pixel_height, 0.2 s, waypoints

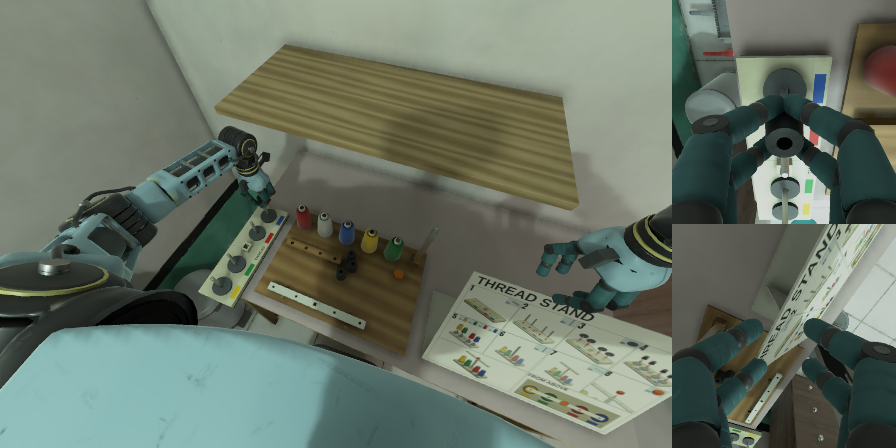R 380 395 131, 0 100 -1, 11 -1 -99, 29, tips 19 -23 131, 19 23 131, -19 23 131, -19 -23 131. L -237 613 474, 0 100 0, 92 0 -39, 0, tips 19 7 130, 19 -7 131, -19 -11 130, -19 11 131. Base. Head 18 58. Camera 730, 0 85 53, 100 0 0

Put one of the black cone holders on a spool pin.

R562282335500500500501t500500500i500500500m500500500r500500500 L261200110500500500500t499497498i500509496m500507497r500491496 B500500500 E499500
